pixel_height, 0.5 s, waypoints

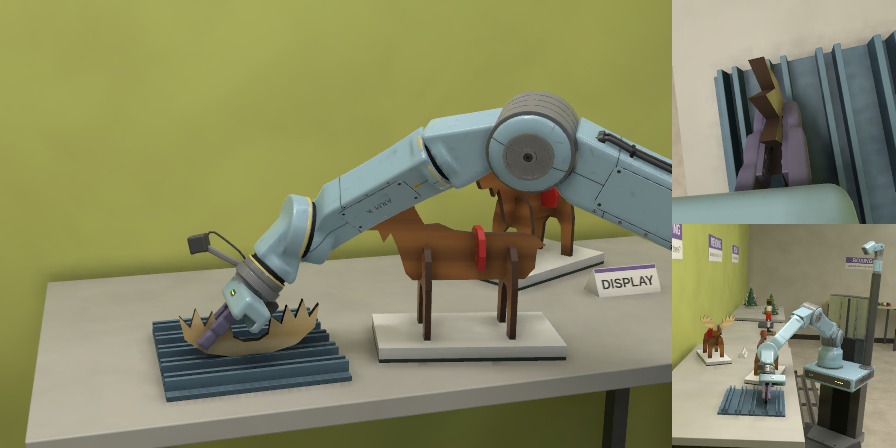R -173 425 1107, -68 71 -18, -26 0 97, 9. Base. Camera 478, 0 24 97, 100 0 0

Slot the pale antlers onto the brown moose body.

R205323070500500500491 B500500500
